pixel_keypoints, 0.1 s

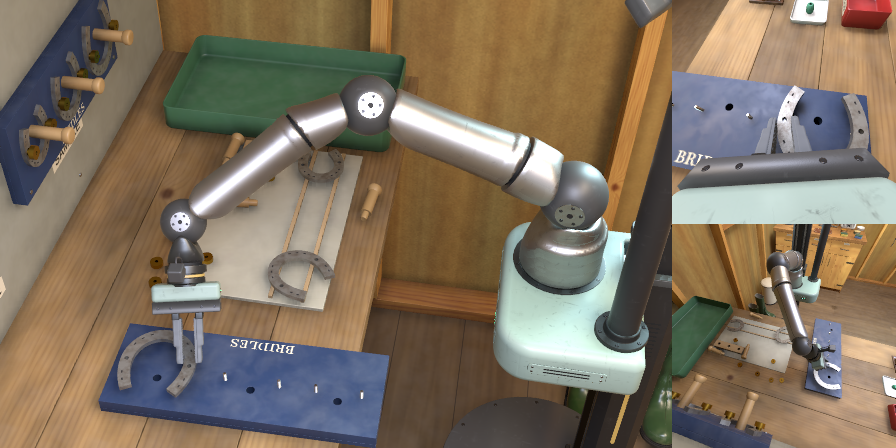R -244 219 1672, 4 100 1, -100 4 -7, 19. Base. Camera 1373, 0 -72 -69

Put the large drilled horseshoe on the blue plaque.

R351591503360698502348698503
